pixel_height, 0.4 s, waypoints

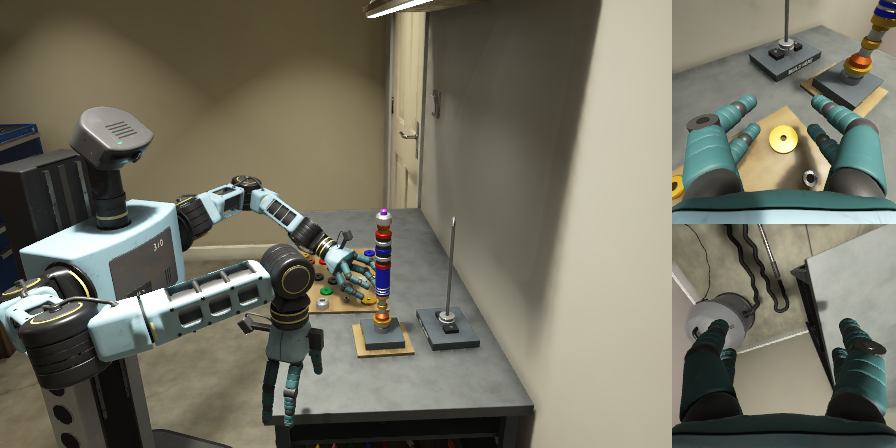R -81 550 658, 0 100 0, 31 0 95, 112, tips 19 -66 131, 19 66 131, -19 66 131, -19 -66 131. L 74 597 1107, 73 44 -52, -58 0 -82, 56, tips 19 36 131, 19 -36 132, -19 -36 132, -19 36 132. Base. Camera 658, -1 36 93, 100 2 0

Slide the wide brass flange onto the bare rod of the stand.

R293389108 L369284059500500500494t500497500i500503500m500503500r500497500 B500500500
